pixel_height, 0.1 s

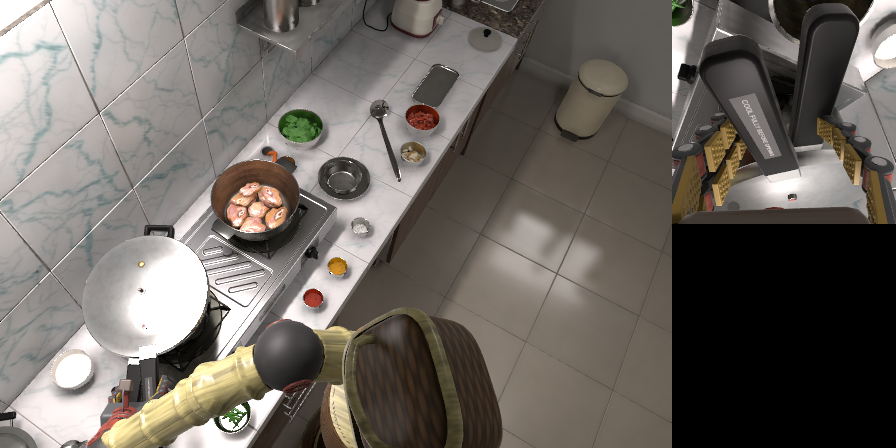R -379 1338 362, -7 77 63, -100 -5 -5, 76. Base. Camera 1618, 4 85 52, 100 -4 0

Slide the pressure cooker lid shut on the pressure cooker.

R146385271501503494460 B500500500
